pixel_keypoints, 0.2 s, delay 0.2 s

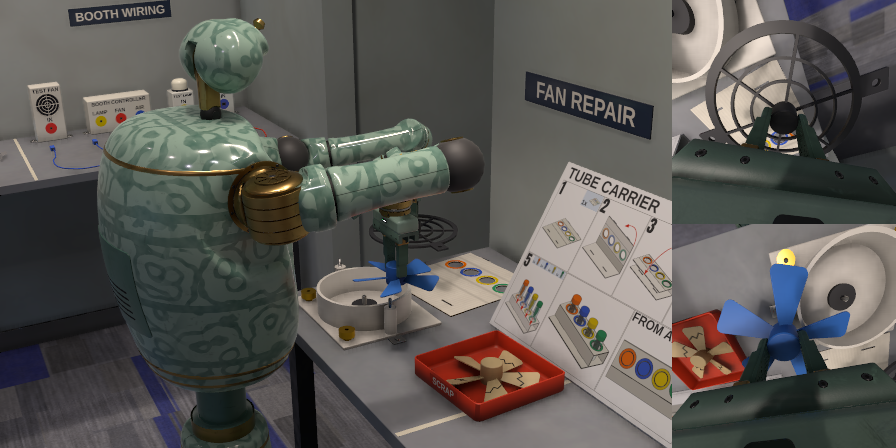R 123 89 1864, 4 94 35, -42 -30 85, 40. L 184 -4 2162, 4 93 36, 16 -36 92, 34. Base. Camera 911, -4 -93 -36

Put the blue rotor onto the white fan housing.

R531460547539543551524533542 L575425500576491498575501502 B500500500
